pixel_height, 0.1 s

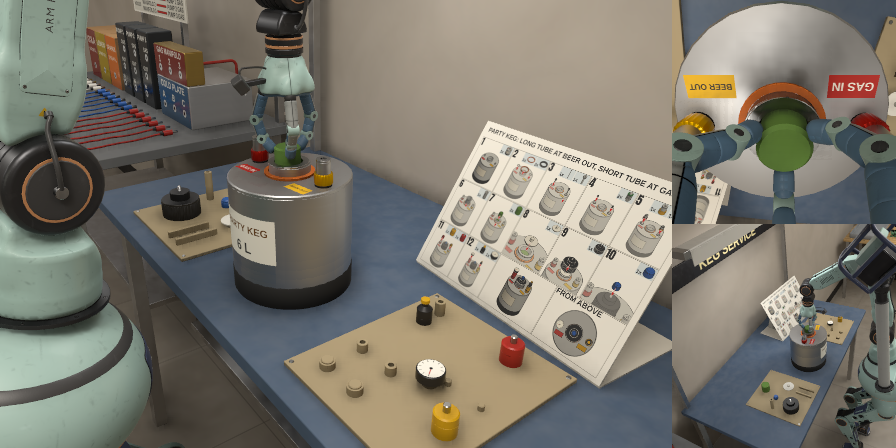R -80 305 940, 0 100 0, -26 0 97, 39, tips 0 -27 147, 24 14 147, -24 14 147. Base. Camera 556, 0 43 90, 100 -1 0

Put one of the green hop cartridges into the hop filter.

R286150241500500500485t500509497i487493495m512494495
